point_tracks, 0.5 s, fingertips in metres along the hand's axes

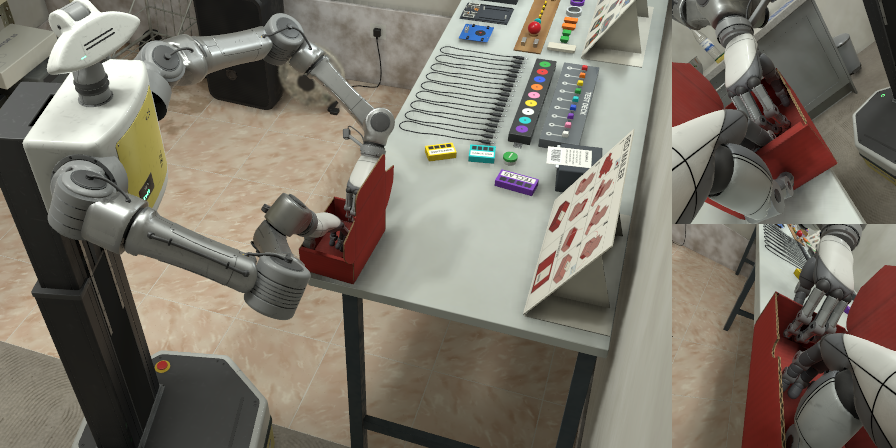R -28 64 2028, 6 73 68, 73 -50 47, 50, tips 13 19 134, 25 84 135, 6 87 136, -11 85 131. L 56 -33 2116, 1 81 59, 36 -55 75, 5, tips 20 -58 126, 25 -78 137, 7 -79 138, -12 -80 133. Base. Camera 2240, -4 -74 -67
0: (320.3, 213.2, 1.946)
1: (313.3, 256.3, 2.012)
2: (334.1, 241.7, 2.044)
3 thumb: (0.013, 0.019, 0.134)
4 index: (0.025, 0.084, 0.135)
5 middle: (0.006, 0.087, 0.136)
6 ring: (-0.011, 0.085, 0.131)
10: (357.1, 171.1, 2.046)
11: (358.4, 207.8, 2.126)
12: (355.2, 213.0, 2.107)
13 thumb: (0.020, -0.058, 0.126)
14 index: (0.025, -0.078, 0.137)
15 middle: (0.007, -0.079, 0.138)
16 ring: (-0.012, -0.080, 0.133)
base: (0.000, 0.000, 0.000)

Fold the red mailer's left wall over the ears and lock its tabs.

0: (319.9, 216.0, 1.949)
1: (311.9, 259.6, 2.013)
2: (334.9, 243.4, 2.049)
3 thumb: (0.012, 0.011, 0.134)
5 middle: (0.006, 0.084, 0.136)
6 ring: (-0.011, 0.084, 0.131)
10: (355.1, 175.4, 2.036)
11: (357.9, 209.1, 2.124)
12: (355.3, 214.0, 2.110)
13 thumb: (0.024, -0.075, 0.115)
14 index: (0.025, -0.075, 0.137)
15 middle: (0.006, -0.073, 0.136)
16 ring: (-0.012, -0.072, 0.132)
